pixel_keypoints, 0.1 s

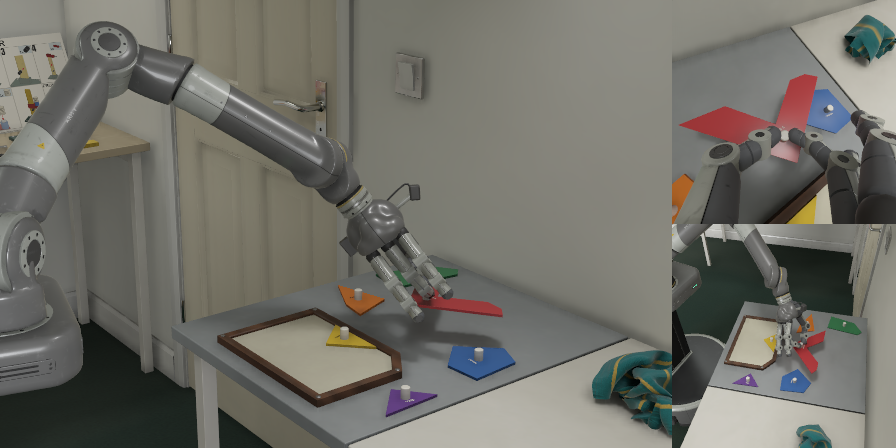R 151 106 1934, 63 75 18, 2 21 -98, 8, tips 0 -16 175, 30 96 176, 0 16 177, -30 98 175. Camera 812, 0 -95 -32

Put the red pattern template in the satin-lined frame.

R515518490558594488559599492t500520490i500500500m500468483r500500500
